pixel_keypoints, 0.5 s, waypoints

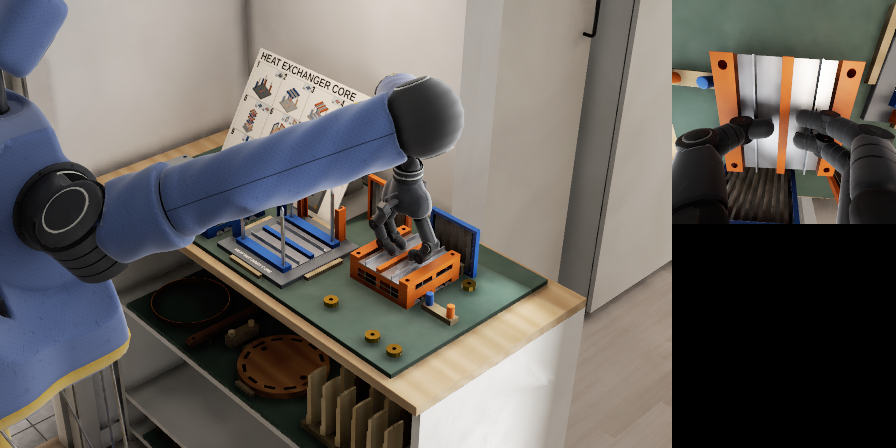R 141 62 2154, 0 85 52, -70 -37 61, 23, tips 0 -23 159, 15 22 161, -15 22 160. Camera 1247, 0 -85 -52

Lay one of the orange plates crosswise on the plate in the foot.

R569469500572548502563540498t500507500i500491499m500491500
